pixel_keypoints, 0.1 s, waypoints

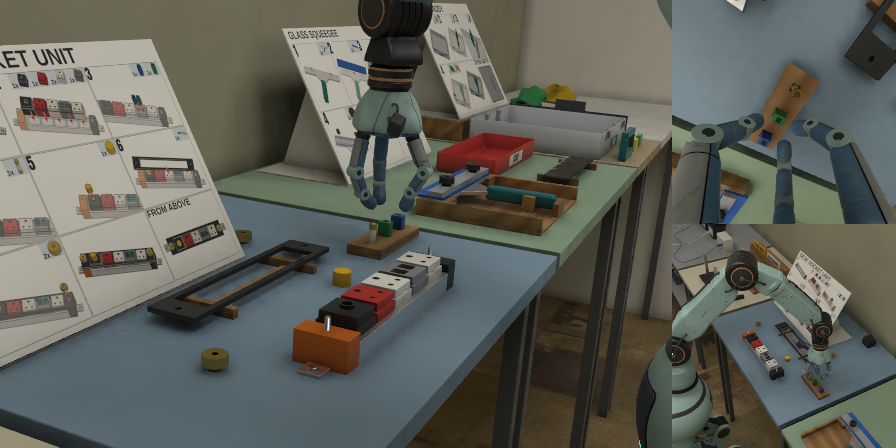R 63 -37 1200, -5 96 27, -90 -16 41, 30, tips 0 -34 147, 15 9 147, -15 9 146. Base. Camera 1145, 6 -96 -26

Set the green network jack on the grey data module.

R549344504561477503525468505t500500500i500500500m500500500 B500500500
